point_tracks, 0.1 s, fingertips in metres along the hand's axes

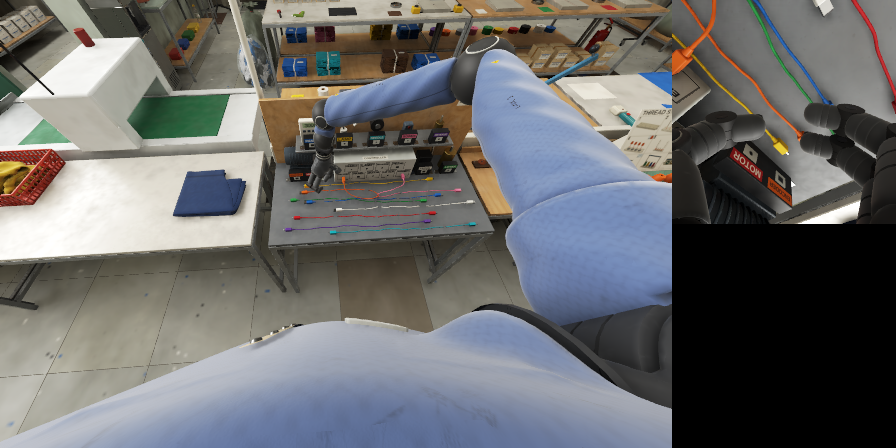R -65 -185 1039, -9 47 88, -59 69 -42, 32, tips 0 -28 159, 15 27 160, -15 26 160. Base. Camera 879, 0 -52 -85
0: (321.9, 165.1, 0.934)
1: (324.4, 179.7, 1.051)
2: (317.5, 186.6, 1.028)
3 thumb: (0.000, -0.028, 0.159)
4 index: (0.015, 0.027, 0.160)
5 middle: (-0.015, 0.026, 0.160)
base: (0.000, 0.000, 0.000)

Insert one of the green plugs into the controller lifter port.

0: (316.5, 165.9, 0.931)
1: (318.6, 180.2, 1.048)
2: (313.1, 187.9, 1.024)
5 middle: (-0.015, 0.027, 0.160)
